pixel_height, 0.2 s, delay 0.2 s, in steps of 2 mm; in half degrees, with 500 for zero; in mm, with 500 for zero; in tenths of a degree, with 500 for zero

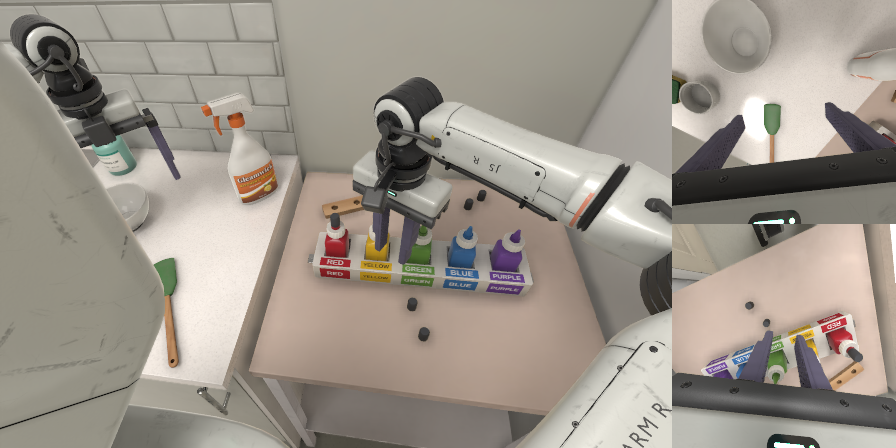R 68 485 360, 0 100 1, -79 -1 62, 35. L -397 440 491, 0 100 0, 84 0 55, 128. Base. Camera 1538, -4 76 65, 100 6 0

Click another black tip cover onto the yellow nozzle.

R425293503499500500500 L137185549500500500500 B500500500
